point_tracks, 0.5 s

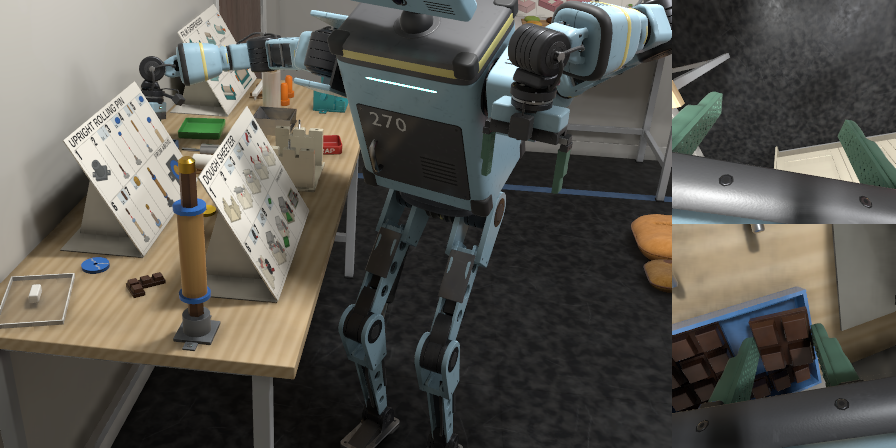R -507 -213 2221, -6 98 18, -12 17 -98, 50. L 302 -78 1323, -3 89 45, 84 26 -47, 110. Base. Camera 887, 3 -89 -45
0: (150.8, 101.1, 2.200)
1: (154.2, 144.4, 2.255)
2: (145.6, 146.2, 2.186)
10: (530.2, 104.6, 1.268)
11: (558.9, 184.6, 1.292)
12: (483.3, 165.7, 1.354)
base: (0.000, 0.000, 0.000)

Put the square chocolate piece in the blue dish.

0: (151.2, 107.5, 2.207)
1: (154.2, 150.6, 2.259)
2: (146.3, 152.4, 2.197)
10: (530.2, 104.5, 1.268)
11: (559.0, 184.5, 1.292)
12: (483.3, 165.6, 1.353)
